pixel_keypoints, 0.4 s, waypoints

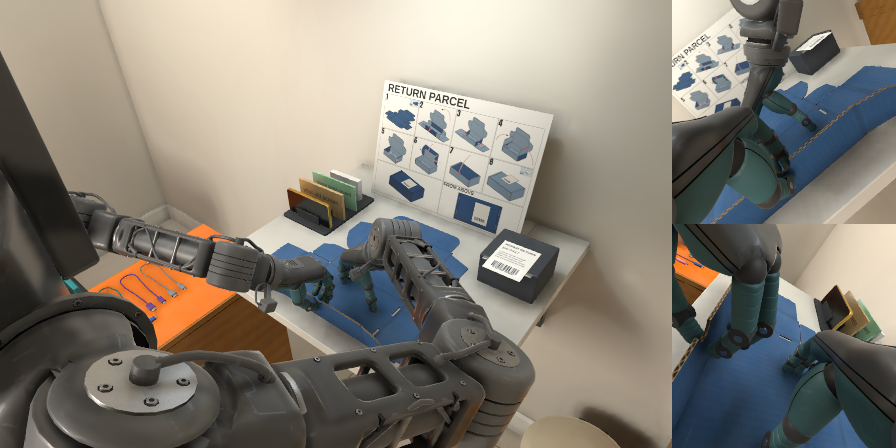R 47 139 984, 7 80 59, -52 -48 71, 90, tips 16 -5 125, 21 96 126, 4 103 125, -12 99 122. L -35 154 919, 22 71 67, -75 56 -35, 8, tips 16 -39 121, 21 -60 124, 4 -63 124, -13 -61 122. Base. Camera 1525, -8 -81 -58

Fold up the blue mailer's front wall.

R518545506534632509509593499t500516502i500494501m500495501r500500500 L463558499476624501484614498t501493498i500504499m500503499r500501500 B500500500
